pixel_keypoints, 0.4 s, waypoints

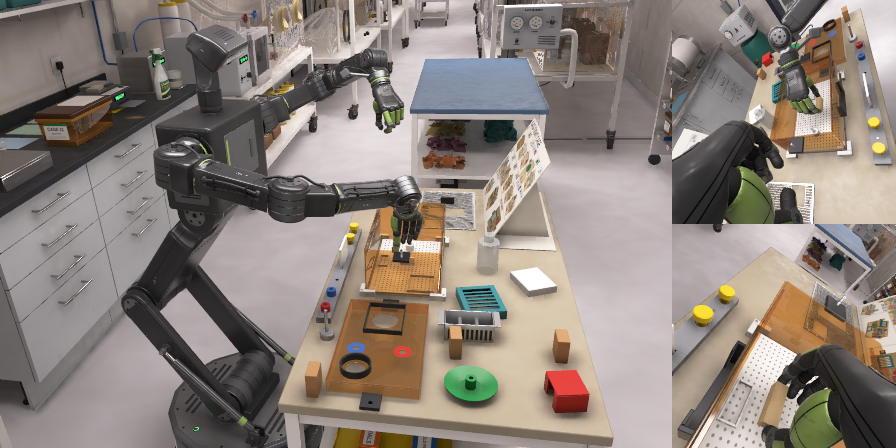R 169 50 1651, -5 89 45, 25 -42 87, 42, tips 15 18 124, 21 78 125, 4 71 125, -13 68 122, -27 71 109. L 144 -273 1814, 5 90 44, -33 -40 86, 12, tips 17 -28 107, 17 -67 108, 6 -43 74, -10 -40 66, -21 -39 60. Base. Camera 1665, -5 -90 -44

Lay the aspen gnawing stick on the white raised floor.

R565471503559536507561525498t501511498i499492499m500500500r500500500l500500500 L546303500t500500500i501499500m500500500r500500499l500500500 B500500500
